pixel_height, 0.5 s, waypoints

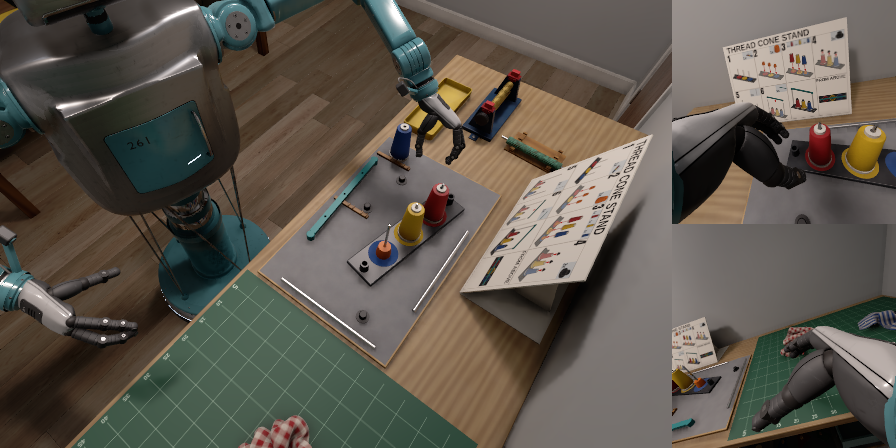R -361 651 269, 75 50 42, 49 0 -87, 96, tips 15 -12 123, 21 106 124, 4 106 125. L 240 707 659, -14 88 -45, -96 -1 27, 54, tips 15 -12 125, 21 -81 126, 4 -81 126. Base. Camera 860, 1 84 55, 100 -1 0

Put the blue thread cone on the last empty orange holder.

R120299209 L427134148498568501503t500502500i500498500m500498500 B500500500
